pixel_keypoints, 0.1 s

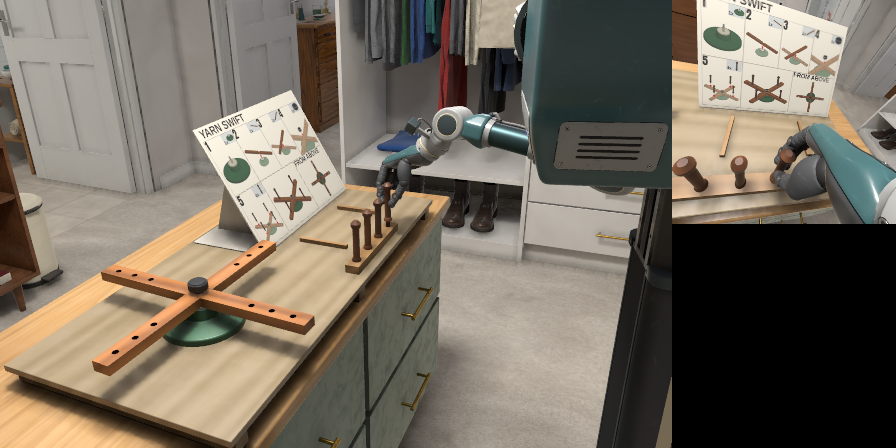R 118 -53 1337, -25 95 17, -64 -29 71, 6, tips 15 37 124, 23 58 125, 7 58 125, -10 40 61, -20 38 54. Base. Camera 619, -4 -91 -40

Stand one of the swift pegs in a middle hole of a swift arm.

R566367492555449494548445490t501513495i499493497m499492497r500500500l500500501 B500500500
